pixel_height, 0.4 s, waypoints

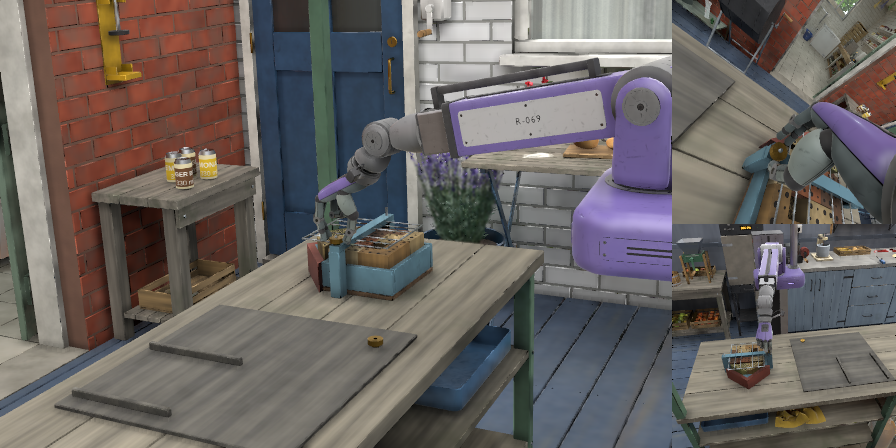R -26 548 1813, 0 100 1, -82 0 57, 34, tips 15 23 122, 24 72 123, 6 72 123, -8 31 78, -18 32 70. Base. Camera 674, -1 28 96, 100 5 0

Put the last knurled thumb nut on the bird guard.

R328221161501483502502t500499500i500502500m500501499r500500500l500500500 B500500500
